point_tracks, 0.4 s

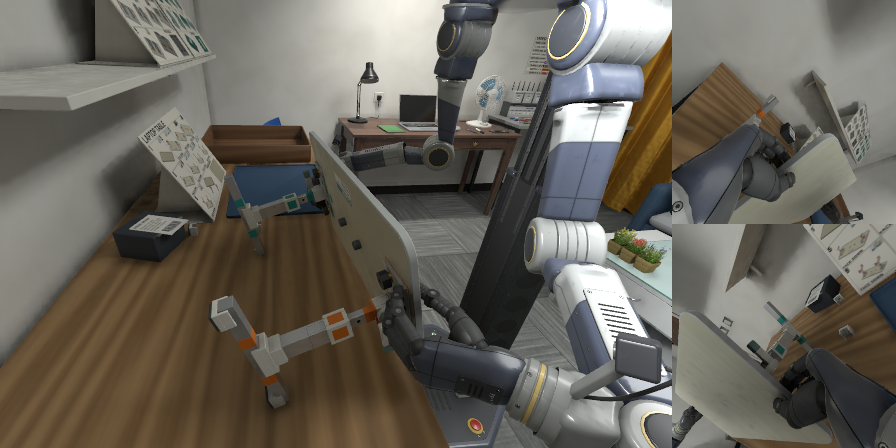R -27 -80 843, 26 54 -80, -96 22 -17, 10, tips 14 34 124, 18 59 125, 3 58 125, -14 57 122, -28 56 109. L 95 88 385, -24 -54 80, 97 -21 15, 10, tips 15 -36 124, 21 -61 125, 4 -60 125, -13 -59 121, -28 -58 109. Base. Camera 1298, 5 -86 -51
0: (316.0, 176.1, 0.939)
1: (330.4, 193.0, 0.845)
2: (319.9, 195.2, 0.840)
3: (0.014, 0.034, 0.124)
4: (0.018, 0.059, 0.125)
5: (0.003, 0.058, 0.125)
6: (-0.014, 0.057, 0.122)
7: (-0.028, 0.056, 0.109)
10: (466.3, 385.7, 0.288)
11: (421.1, 290.2, 0.387)
12: (399.1, 296.1, 0.382)
13: (0.015, -0.036, 0.124)
14: (0.021, -0.061, 0.125)
15: (0.004, -0.060, 0.125)
16: (-0.013, -0.059, 0.121)
17: (-0.028, -0.058, 0.109)
base: (0.000, 0.000, 0.000)

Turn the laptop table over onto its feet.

0: (317.1, 175.9, 0.939)
1: (329.4, 193.2, 0.844)
2: (322.3, 194.4, 0.840)
3: (0.017, 0.062, 0.112)
4: (0.020, 0.038, 0.116)
5: (0.004, 0.050, 0.121)
6: (-0.013, 0.055, 0.121)
10: (465.7, 387.6, 0.286)
11: (418.1, 292.3, 0.385)
12: (403.2, 295.6, 0.382)
13: (0.014, -0.063, 0.112)
14: (0.020, -0.041, 0.116)
15: (0.005, -0.049, 0.120)
16: (-0.012, -0.056, 0.121)
17: (-0.028, -0.057, 0.109)
